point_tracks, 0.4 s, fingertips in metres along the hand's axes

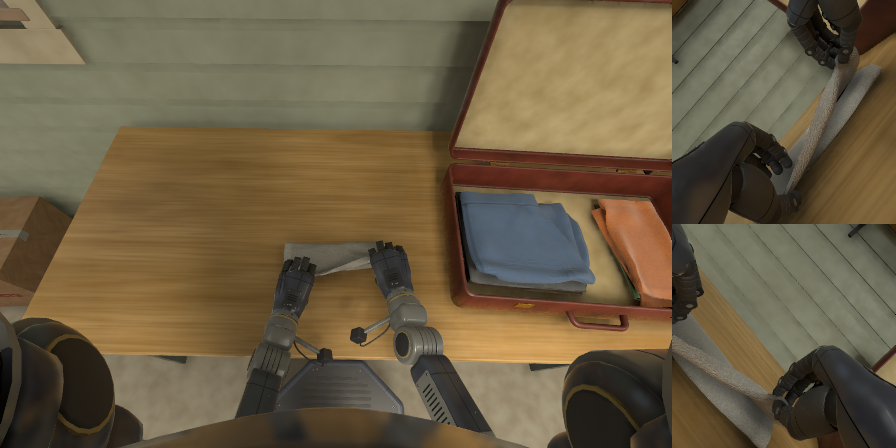R 101 83 748, 1 -15 99, -30 -94 -14, 0, tips 16 43 122, 22 58 126, 4 57 125, -12 52 122, -28 54 109. L -75 127 772, 0 -18 98, -32 93 17, 27, tips 15 -26 124, 21 -68 125, 4 -68 125, -13 -68 122, -28 -71 110. Base. Head 1 60. Camera 1560, 0 -50 -87
0: (384.2, 273.0, 0.630)
1: (378.2, 261.5, 0.750)
2: (375.9, 253.8, 0.747)
3 thumb: (0.016, 0.043, 0.122)
4 index: (0.022, 0.058, 0.126)
5 middle: (0.004, 0.057, 0.125)
6 ring: (-0.012, 0.052, 0.122)
7 little: (-0.028, 0.054, 0.109)
10: (299.1, 294.3, 0.654)
11: (301.8, 283.1, 0.776)
12: (307.6, 266.0, 0.768)
13 thumb: (0.015, -0.026, 0.124)
14 index: (0.021, -0.068, 0.125)
15 middle: (0.004, -0.068, 0.125)
16 ring: (-0.013, -0.068, 0.122)
17 little: (-0.028, -0.071, 0.110)
base: (0.000, 0.000, 0.000)
head: (0.018, 1.048)

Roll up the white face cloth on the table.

0: (384.6, 271.9, 0.628)
1: (378.4, 261.0, 0.748)
2: (376.0, 253.2, 0.745)
3 thumb: (0.016, 0.050, 0.119)
4 index: (0.021, 0.050, 0.122)
5 middle: (0.004, 0.054, 0.124)
10: (299.0, 291.1, 0.658)
11: (301.7, 280.7, 0.780)
12: (307.5, 263.2, 0.772)
13 thumb: (0.016, -0.025, 0.124)
15 middle: (0.004, -0.067, 0.126)
17 little: (-0.028, -0.070, 0.110)
head: (0.020, 1.046)
